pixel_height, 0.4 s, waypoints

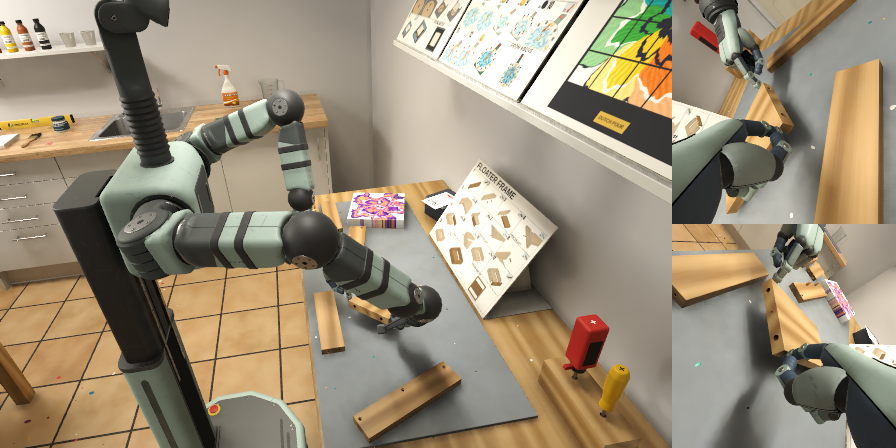R 109 745 701, 1 100 -1, -13 1 99, 0, tips 28 65 80, 23 88 103, 5 34 54, -8 32 50. L -47 744 862, -2 100 1, -86 -2 51, 0, tips 27 -66 79, 23 -87 104, 5 -34 53, -9 -32 49. Base. Camera 816, -3 53 85, 100 7 0

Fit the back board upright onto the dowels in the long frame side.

R402309137501498501500t500500500i507515493m500500500r500499500 L337269140499500499500t500500500i503483492m500500501r500500500 B500500500
